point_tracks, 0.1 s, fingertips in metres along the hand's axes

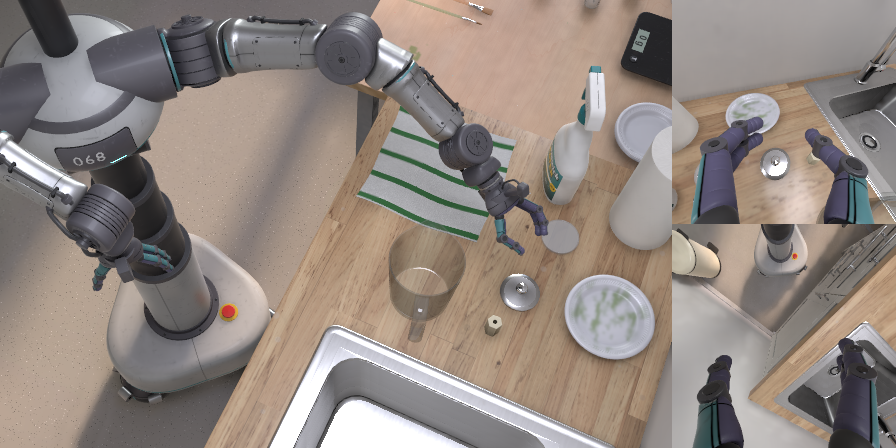R -278 68 1161, 0 44 90, 94 -31 15, 83, tips 0 -50 96, 8 49 97, -8 49 97. L 291 23 1281, 59 79 17, -74 61 -29, 34, tips 0 23 96, 8 -22 97, -8 -22 97. Camera 1355, 0 -44 -90
0: (110.4, 235.4, 1.053)
1: (94.5, 284.9, 1.154)
2: (168.2, 260.6, 1.169)
3 thumb: (0.000, -0.050, 0.096)
4 index: (0.008, 0.049, 0.097)
5 middle: (-0.008, 0.049, 0.097)
10: (484.0, 174.1, 1.261)
11: (516.5, 249.1, 1.273)
12: (540.5, 227.0, 1.289)
13 thumb: (0.000, 0.023, 0.096)
14 index: (0.008, -0.022, 0.097)
15 middle: (-0.008, -0.022, 0.097)

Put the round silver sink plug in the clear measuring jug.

0: (114.3, 242.0, 1.071)
1: (98.3, 290.3, 1.171)
2: (170.9, 266.3, 1.186)
10: (482.3, 180.5, 1.278)
11: (514.2, 254.5, 1.290)
12: (538.1, 232.5, 1.306)
13 thumb: (0.000, 0.024, 0.097)
